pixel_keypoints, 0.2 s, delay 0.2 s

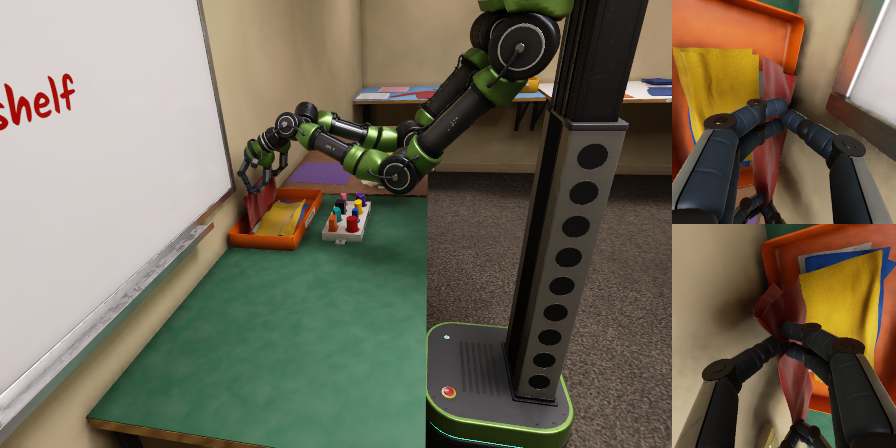R -223 -178 1383, -28 80 53, 91 39 -10, 0, tips 0 -7 143, 12 6 145, -12 8 145. L -258 -110 1249, -30 83 47, -95 -31 -4, 0, tips 0 6 143, 12 -6 145, -12 -6 145. Base. Camera 614, -6 -89 -46

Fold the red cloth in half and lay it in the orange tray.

R443384509434430508440433507t500503499i500498499m500498500 L427403508416454508423458507t500498500i500501500m500501500 B500500500
